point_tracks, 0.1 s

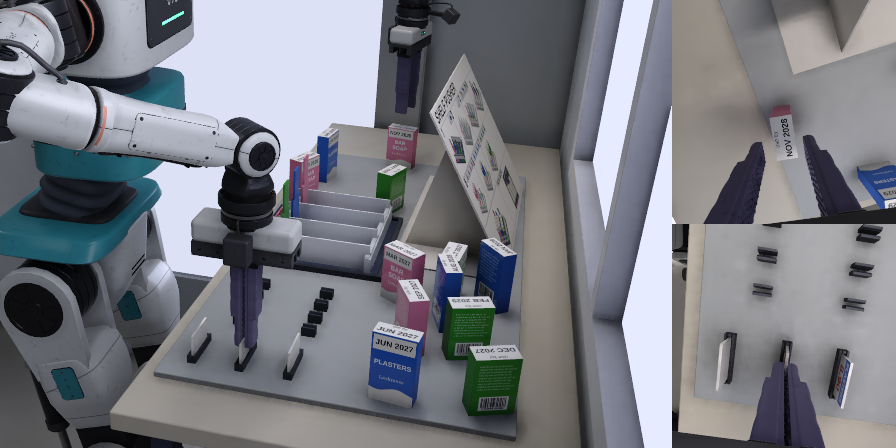R -117 145 1066, -5 91 42, 98 14 -18, 2. L 146 -251 1711, -4 91 42, -41 37 -84, 42. Base. Camera 632, 5 -91 -42
0: (245.7, 252.0, 1.015)
1: (237.3, 332.7, 1.067)
2: (253.2, 335.4, 1.064)
10: (409.3, 46.2, 1.660)
11: (399.6, 107.0, 1.685)
12: (409.5, 99.8, 1.737)
base: (0.000, 0.000, 0.000)

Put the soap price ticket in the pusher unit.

0: (245.7, 239.1, 1.012)
1: (238.0, 320.7, 1.064)
2: (252.7, 323.1, 1.061)
10: (409.4, 46.3, 1.660)
11: (399.6, 107.1, 1.685)
12: (409.5, 99.9, 1.736)
